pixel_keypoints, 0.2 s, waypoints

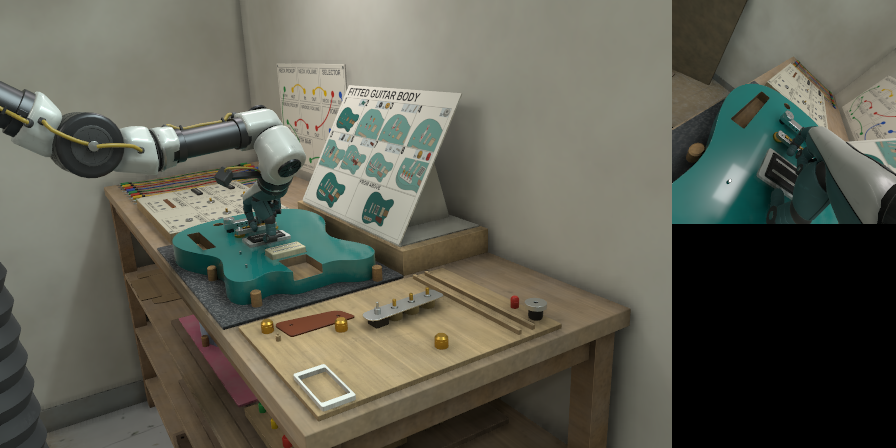R -148 27 1204, 6 92 39, -48 -32 82, 32, tips 16 15 109, 16 79 109, 6 45 63, -10 43 56, -22 42 51. Base. Camera 1272, -7 -95 -30

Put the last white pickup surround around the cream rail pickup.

R420430472431525469422510476t499500500i500500499m500499505r500499504l501499503 B500500500
